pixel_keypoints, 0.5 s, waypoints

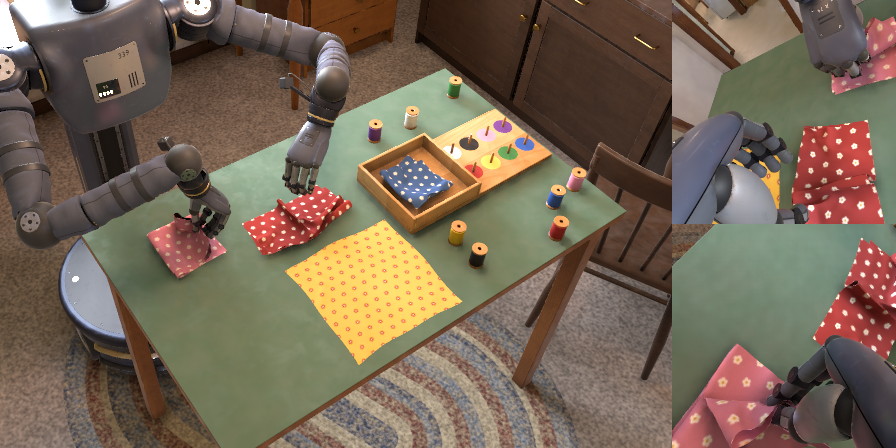R -302 6 1662, -36 76 53, 73 -12 67, 0, tips 14 41 125, 22 50 126, 5 51 126, -13 47 122, -28 49 109. L -78 -100 1646, -4 66 75, 47 -65 60, 40, tips 15 -19 124, 21 -75 125, 4 -74 125, -12 -75 121, -28 -78 109. Base. Camera 1310, 4 -66 -75

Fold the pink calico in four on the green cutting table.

R381441508362506507370505507t505533483i497479490m500489494r500500500l500501500 L464370500471417501456444499t500500500i500500500m500500500r500500500l500500500 B500500500
